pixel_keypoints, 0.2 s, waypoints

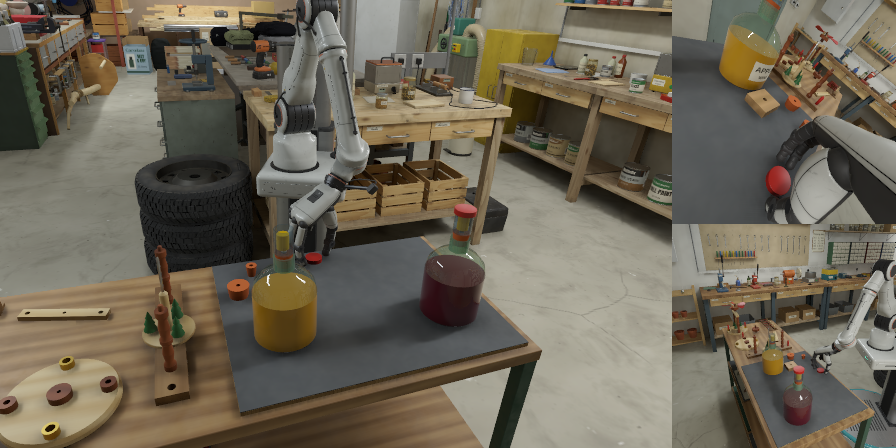R -62 84 1271, -3 89 45, -82 23 -52, 57, tips 20 26 176, 34 106 178, 9 103 178, -14 57 94, -30 55 84. Base. Camera 690, 3 -89 -46

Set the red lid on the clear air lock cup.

R478489505485543502467551509t501503501i500494500m500496501r500500500l500499499
